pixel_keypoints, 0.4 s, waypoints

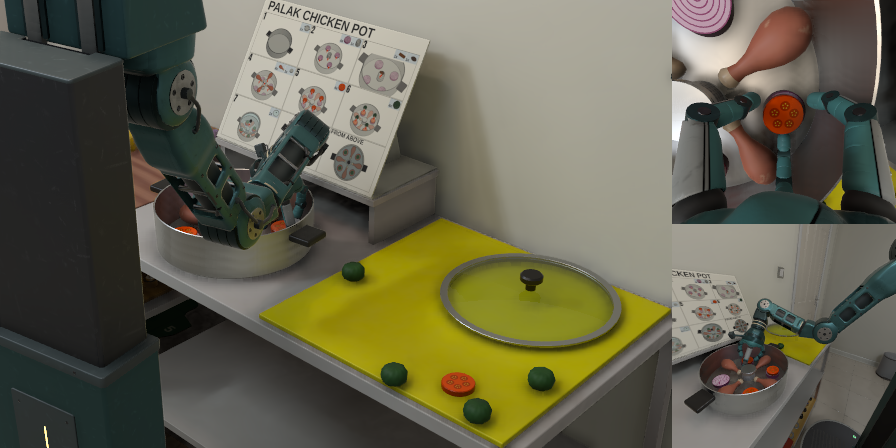R -102 0 2073, 8 72 69, 98 5 -17, 63, tips 0 -40 152, 34 20 153, -35 20 153. Base. Camera 978, 1 -89 -46

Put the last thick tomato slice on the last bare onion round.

R435422499430501493468498491t500500500i500500500m500500500
